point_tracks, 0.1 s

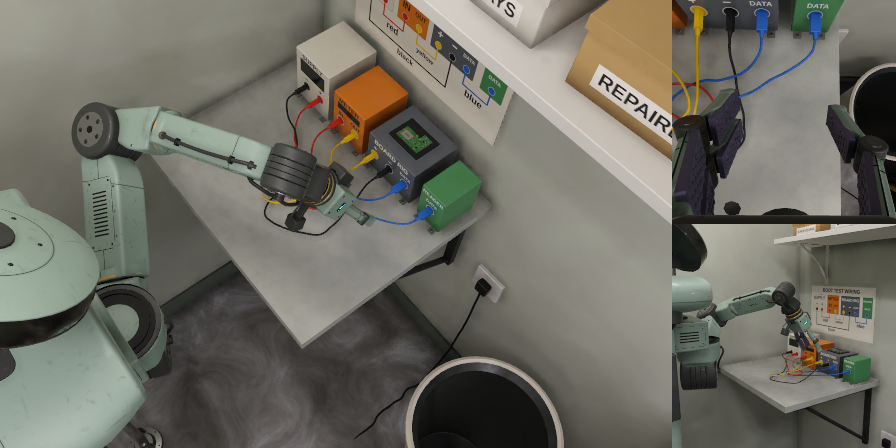R 30 -34 1214, 41 17 90, 63 66 -41, 70. Base. Camera 1196, 3 -50 -86
0: (323.8, 189.3, 1.106)
1: (336.2, 187.6, 1.232)
2: (368.5, 220.3, 1.195)
base: (0.000, 0.000, 0.000)

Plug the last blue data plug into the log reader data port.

done
